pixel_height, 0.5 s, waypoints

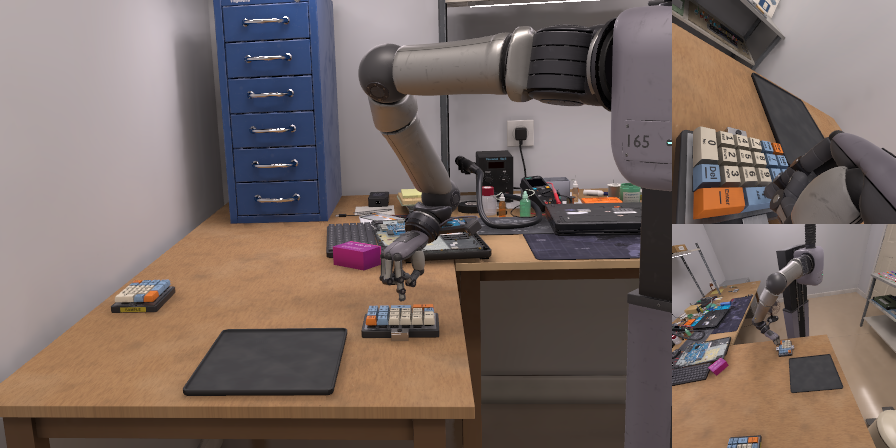R 94 415 1311, -9 97 -21, -77 -21 -60, 0, tips 18 37 67, 14 41 105, 5 37 63, -9 34 55. Base. Camera 464, -1 21 98, 100 5 0

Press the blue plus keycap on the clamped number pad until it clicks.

R401296046500499500500t500500500i500500500m500500500r500500501 B500500500
